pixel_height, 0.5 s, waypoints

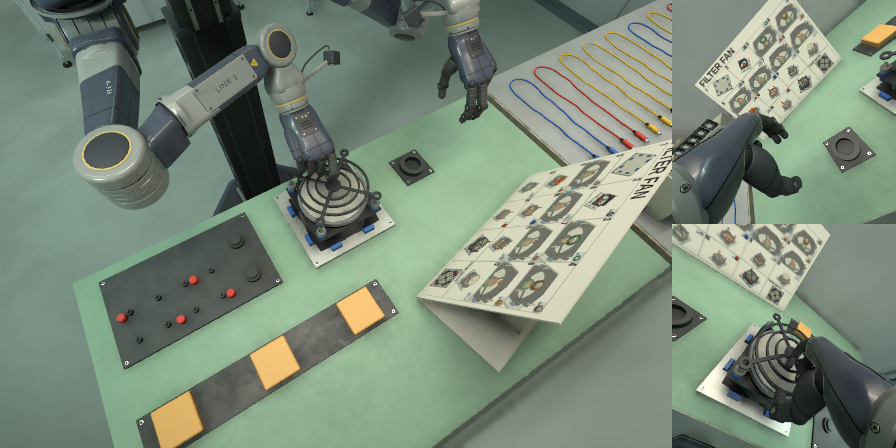R -32 584 438, 2 100 -3, 52 -4 -86, 21, tips 17 22 107, 17 71 108, 7 45 63, -10 43 56, -22 42 51. L 248 534 568, 0 100 -1, -51 1 86, 62, tips 15 -8 124, 23 -85 125, 6 -85 125, -10 -40 66, -22 -39 60. Base. Camera 680, 0 88 47, 100 0 0

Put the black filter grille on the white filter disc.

R319169094500501501485t500507498i502490496m500500501r500500500l501499502 L454103146500500500501t500500500i501500500m500500500r500500500l500500499 B500500500
